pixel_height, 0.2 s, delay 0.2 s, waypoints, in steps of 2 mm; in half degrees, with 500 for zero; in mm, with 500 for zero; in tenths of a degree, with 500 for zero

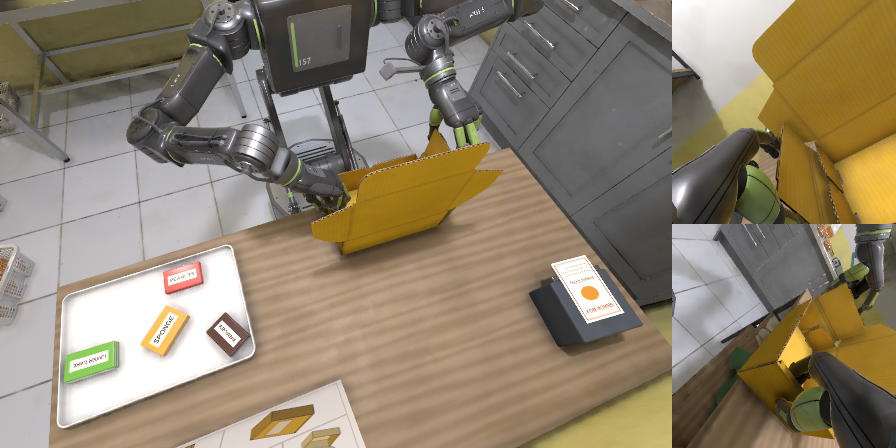R -18 582 332, 10 94 -31, 93 2 37, 3, tips 16 47 122, 23 65 125, 6 65 122, -10 44 56, -22 42 51. L 240 498 428, 17 93 -33, -41 38 83, 82, tips 16 1 124, 24 -96 125, 6 -96 125, -10 -40 66, -22 -39 59. Base. Camera 1447, 1 89 46, 100 -1 0

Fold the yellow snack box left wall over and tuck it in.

R325213427501498503497t505530482i498483494m500490496r500500500l500500500 L436154463492522496501t500501500i500500500m500499499r500500501l500500500 B500500500
